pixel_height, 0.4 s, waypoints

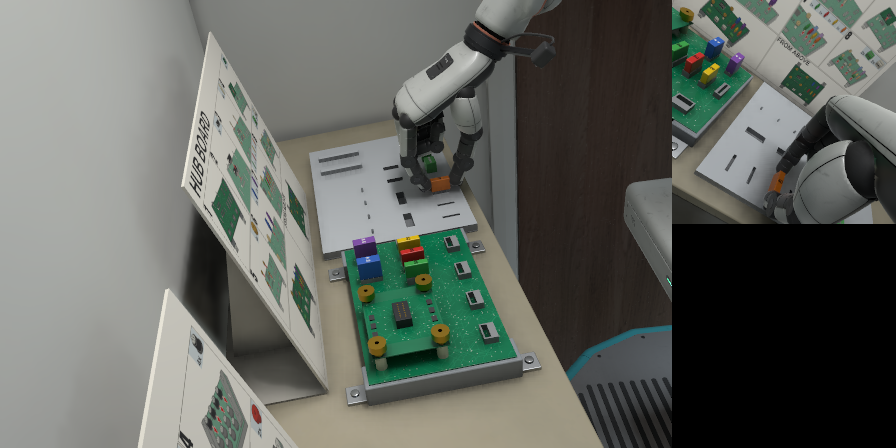R 66 533 855, -3 100 0, -99 -3 -10, 11, tips 22 43 176, 22 88 178, 9 62 95, -14 58 85, -30 58 76. Camera 561, -10 57 82, 99 17 0

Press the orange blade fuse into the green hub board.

R437164048500500500489t501509498i501491498m500501495r500501496l500501497
